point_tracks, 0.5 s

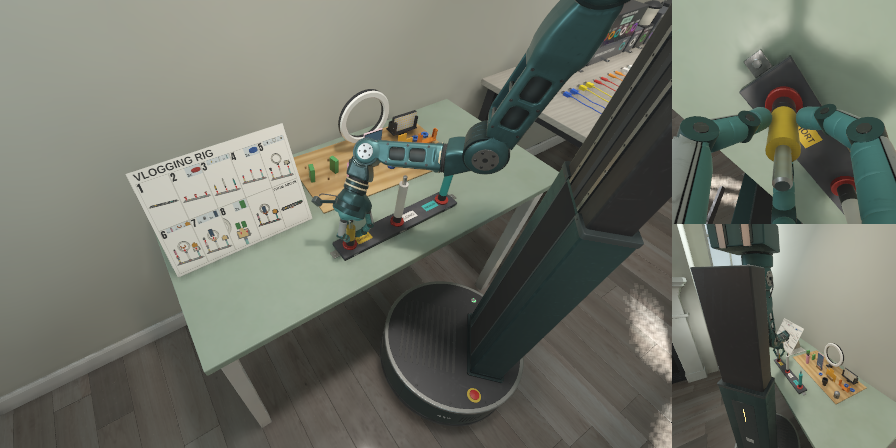R 42 24 1007, 0 66 75, 54 -63 56, 24, tips 0 -21 152, 18 11 152, -16 9 152. Base. Camera 846, 0 -65 -76
0: (351.5, 201.3, 0.917)
1: (346.0, 236.7, 0.995)
2: (354.1, 226.5, 1.020)
3: (0.000, -0.021, 0.152)
4: (0.018, 0.011, 0.152)
5: (-0.016, 0.009, 0.152)
base: (0.000, 0.000, 0.000)

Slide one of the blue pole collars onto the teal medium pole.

0: (351.3, 200.9, 0.917)
1: (344.5, 237.7, 0.992)
2: (354.9, 224.8, 1.023)
3: (0.000, -0.025, 0.152)
4: (0.022, 0.013, 0.152)
5: (-0.023, 0.014, 0.152)
base: (0.000, 0.000, 0.001)
